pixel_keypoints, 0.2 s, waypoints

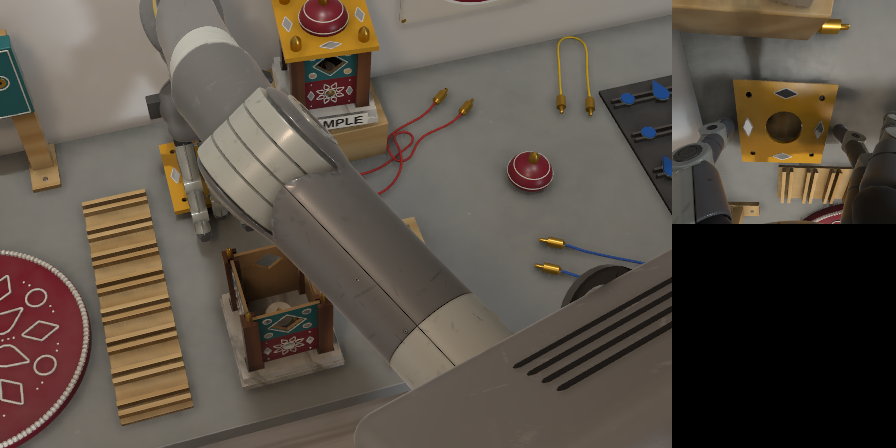R -182 -86 1370, 0 58 81, 28 78 -56, 136, tips 0 -81 176, 30 125 157, 0 79 178, -30 125 157. Base. Camera 1931, 1 -57 -82

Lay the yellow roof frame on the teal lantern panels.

R362326502362359498383466506t500508501i500500500m500491501r500499501 B500500500
